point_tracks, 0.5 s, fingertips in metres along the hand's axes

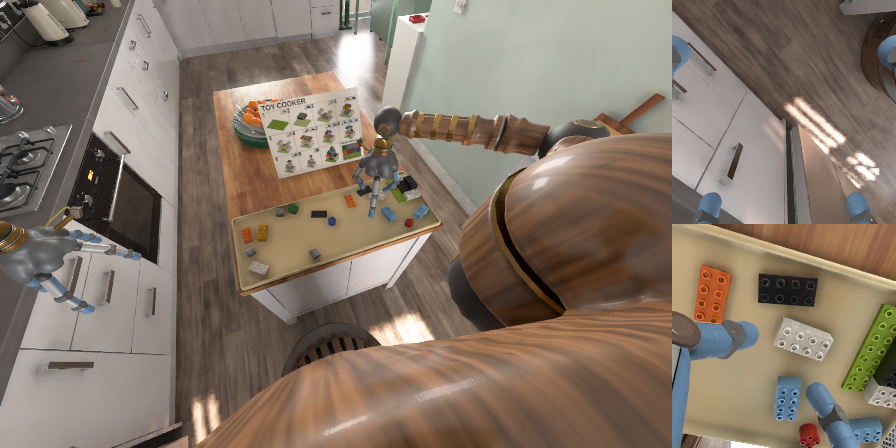R 151 -146 889, 0 52 85, 99 14 -9, 67, tips 0 -43 179, 146 0 158, 0 44 179, -146 0 157. L -684 132 626, 0 53 85, 91 -35 22, 195, tips 0 110 179, 110 0 179, 0 -110 179, -110 0 179. Camera 766, 0 -52 -85
0: (377.9, 163.4, 0.786)
1: (362.0, 184.8, 0.893)
2: (384.1, 187.5, 0.885)
3 thumb: (0.000, -0.043, 0.179)
4 index: (0.146, 0.000, 0.158)
5 middle: (0.000, 0.044, 0.179)
6 ring: (-0.146, 0.000, 0.157)
10: (42.6, 252.4, 0.524)
11: (132.9, 255.4, 0.650)
12: (44.1, 286.3, 0.602)
13 thumb: (0.000, 0.110, 0.179)
14 index: (0.110, 0.000, 0.179)
15 middle: (0.000, -0.110, 0.179)
16 ring: (-0.110, 0.000, 0.179)

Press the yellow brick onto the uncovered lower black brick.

0: (346.2, 173.6, 0.767)
1: (335.1, 191.3, 0.881)
2: (355.1, 200.1, 0.858)
3 thumb: (0.000, -0.044, 0.179)
4 index: (0.146, 0.000, 0.157)
6 ring: (-0.145, 0.000, 0.158)
10: (42.5, 252.6, 0.524)
11: (132.8, 255.5, 0.650)
12: (44.0, 286.4, 0.602)
